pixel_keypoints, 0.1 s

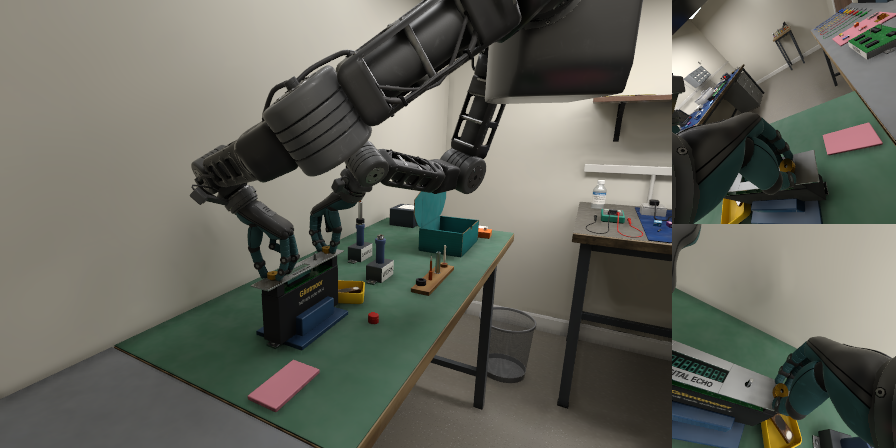R -22 52 932, 1 97 23, -72 -16 68, 17, tips 14 28 124, 24 61 125, 6 60 126, -10 40 58. L -121 92 777, 2 97 25, -98 -3 19, 16, tips 15 -30 125, 24 -61 126, 6 -60 125, -10 -42 56. Base. Camera 432, -1 -97 -24

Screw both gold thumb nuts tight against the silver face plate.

R489455498496535495484530503t501496499i500507499m499507499r500500502 L433479500426569502447572497t501505500i500493500m500494500r500500500
